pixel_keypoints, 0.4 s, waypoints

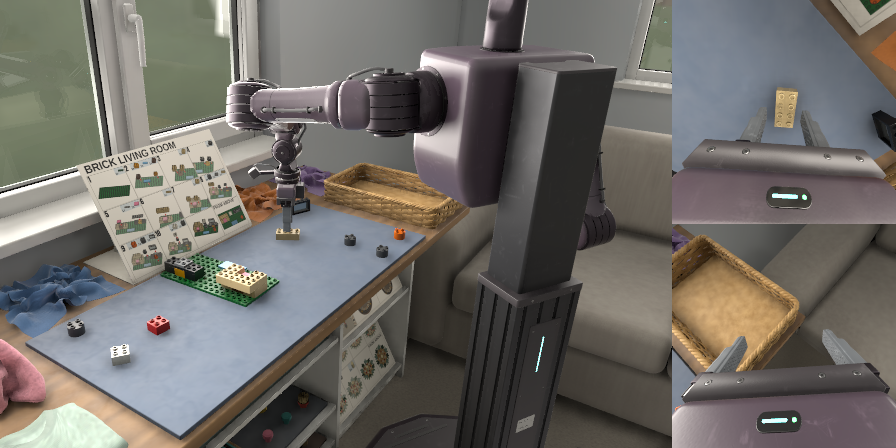R 402 -157 1668, -15 40 90, 98 -6 19, 110. L -132 -3 1535, -3 91 41, 0 -41 91, 49. Base. Camera 683, 3 -91 -41

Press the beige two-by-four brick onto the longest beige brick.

R649388500613421500654418500 L451445505 B500500500
